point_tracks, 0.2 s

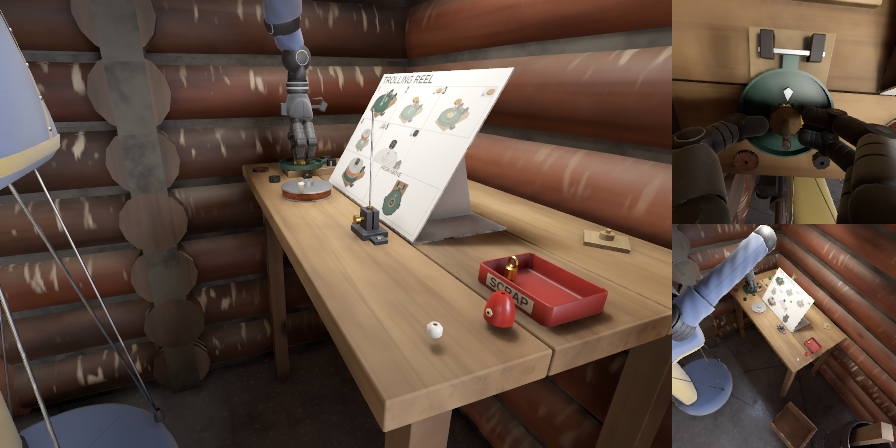R -103 -189 1048, 1 93 36, 35 34 -87, 37, tips 0 -30 158, 15 30 160, -15 29 160. Base. Camera 1083, 0 -93 -36
0: (297.5, 114.2, 1.005)
1: (296.8, 155.7, 1.073)
2: (302.0, 159.2, 1.024)
3: (0.000, -0.030, 0.158)
4: (0.015, 0.030, 0.160)
5: (-0.015, 0.029, 0.160)
base: (0.000, 0.000, 0.000)

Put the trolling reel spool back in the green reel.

0: (297.5, 114.2, 1.005)
1: (296.6, 155.6, 1.074)
2: (302.1, 159.4, 1.022)
3: (0.000, -0.032, 0.158)
5: (-0.015, 0.030, 0.160)
